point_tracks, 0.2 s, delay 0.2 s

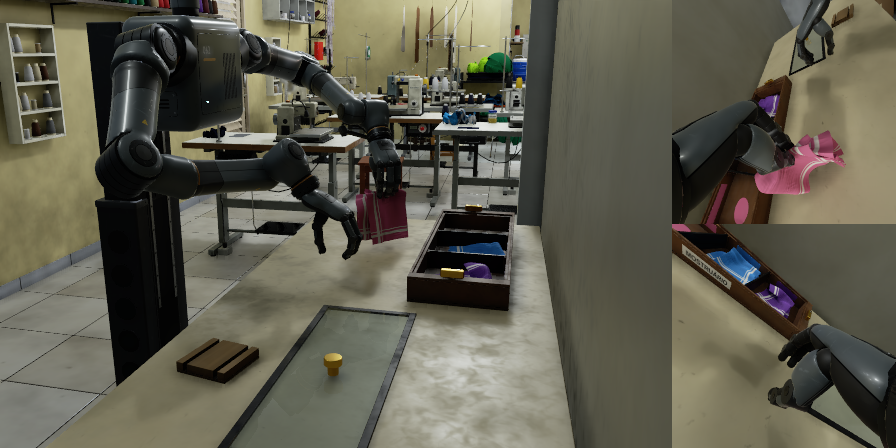R 0 53 1387, 1 96 26, 96 7 -28, 44, tips 17 16 123, 26 77 124, 6 77 124, -15 78 121. L 118 -82 1654, 3 97 24, -27 -23 94, 1, tips 15 -34 125, 24 -51 125, 6 -52 125, -13 -48 122. Base. Camera 501, -1 -97 -26
0: (334.6, 193.4, 1.356)
1: (320.8, 246.3, 1.396)
2: (349.3, 248.7, 1.378)
3: (0.017, 0.016, 0.123)
4: (0.026, 0.077, 0.124)
5: (0.006, 0.077, 0.124)
6: (-0.015, 0.078, 0.121)
10: (380.2, 144.6, 1.624)
11: (379.3, 190.3, 1.663)
12: (382.1, 191.8, 1.644)
13: (0.015, -0.034, 0.125)
14: (0.024, -0.051, 0.125)
15: (0.006, -0.052, 0.125)
16: (-0.013, -0.048, 0.122)
base: (0.000, 0.000, 0.000)

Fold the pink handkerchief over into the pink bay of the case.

0: (334.5, 193.3, 1.356)
1: (320.8, 246.3, 1.396)
2: (349.1, 248.6, 1.379)
6: (-0.015, 0.077, 0.121)
10: (388.9, 140.0, 1.661)
11: (389.2, 185.3, 1.694)
12: (393.8, 186.0, 1.677)
13: (0.019, -0.059, 0.117)
14: (0.023, -0.039, 0.120)
15: (0.006, -0.045, 0.122)
16: (-0.013, -0.047, 0.121)
